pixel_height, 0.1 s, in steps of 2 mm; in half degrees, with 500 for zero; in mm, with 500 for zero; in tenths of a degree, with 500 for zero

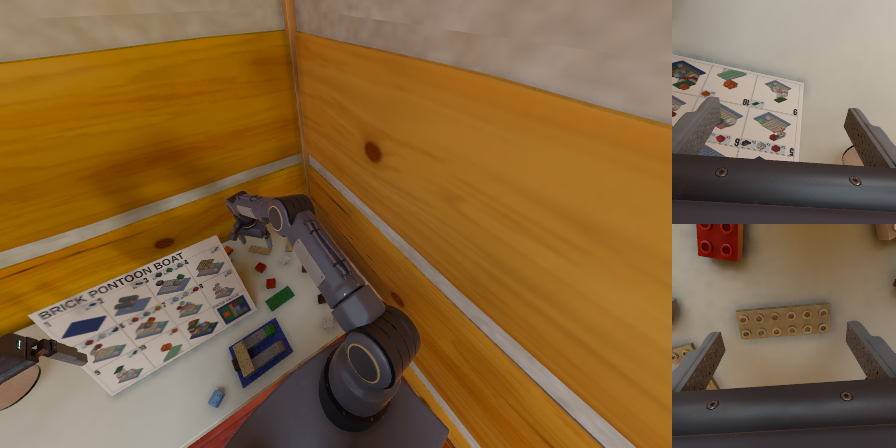R -325 734 570, 0 100 0, -98 0 22, 108. L -536 493 61, 0 100 0, -74 0 -68, 110. Base. Camera 1524, 0 73 68, 100 0 0

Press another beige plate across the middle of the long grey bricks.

R256243392500500500500 L036384516 B500500500
